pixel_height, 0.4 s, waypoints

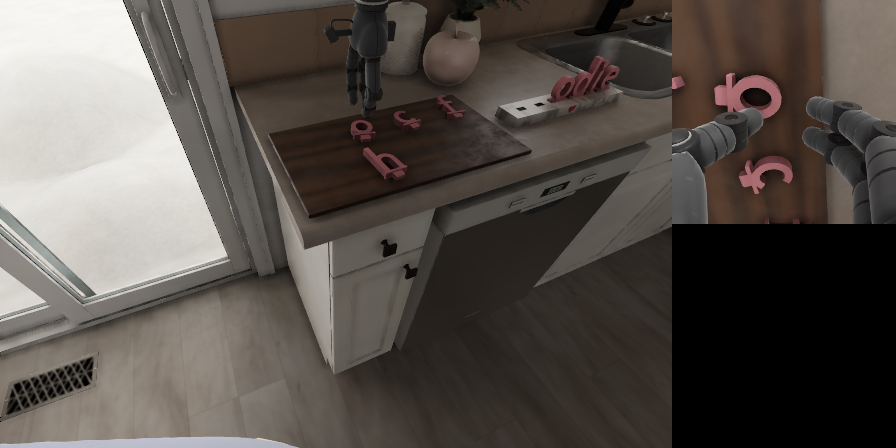R 60 335 676, -1 100 3, -20 -4 98, 38, tips 0 -31 176, 15 30 178, -15 29 178. Base. Head 22 47. Camera 402, 0 73 68, 100 0 0

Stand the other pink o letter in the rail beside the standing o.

R357108052496501499499t500500500i500500500m500500500
